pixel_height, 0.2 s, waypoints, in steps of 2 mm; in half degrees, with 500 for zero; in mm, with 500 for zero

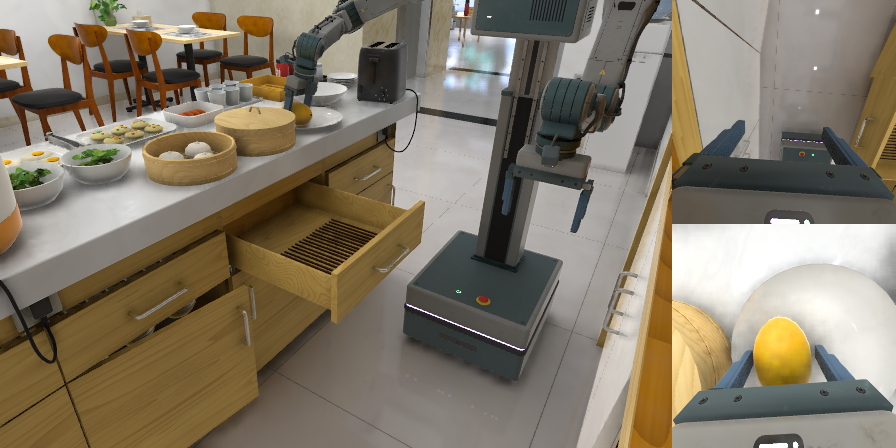R -124 416 1485, -23 97 5, 53 8 84, 87. L 374 400 769, 0 100 0, -83 0 57, 110. Camera 1283, 0 48 88, 100 -1 0

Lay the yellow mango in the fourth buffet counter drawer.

R295113433500500500497 L539215441500500500500
